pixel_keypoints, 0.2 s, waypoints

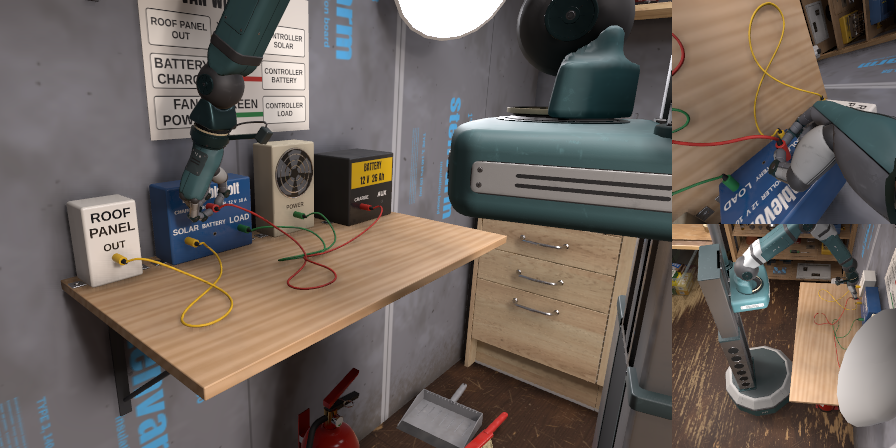R -229 -25 879, 4 55 83, -56 70 -43, 3, tips 19 33 107, 18 58 109, 6 44 63. Base. Camera 322, 1 -96 -27

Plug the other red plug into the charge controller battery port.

R362428510382482508376492511t501520488i505480486m500500500 B500500500
